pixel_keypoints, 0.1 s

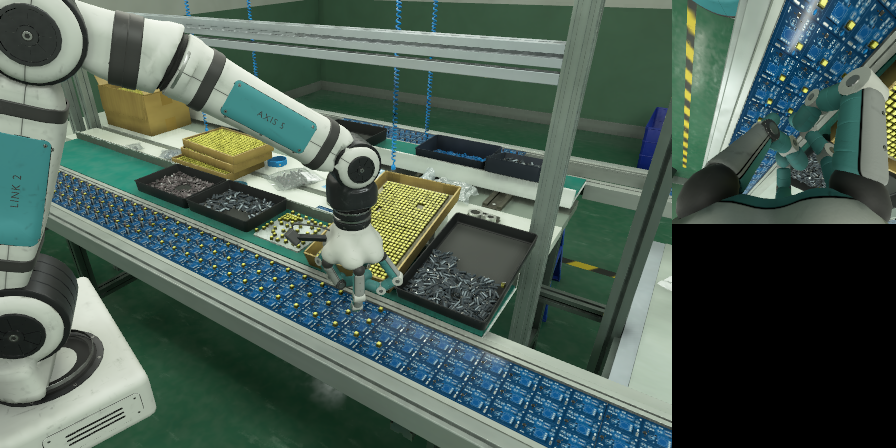R 29 128 824, 3 88 48, 88 -25 40, 30, tips 0 28 100, 26 -9 109, 8 11 147, -16 21 108, -13 -4 147. Base. Camera 565, -2 -87 -49

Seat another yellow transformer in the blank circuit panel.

R505508524496603521516589524i500500500m500500500r500500500l501500500
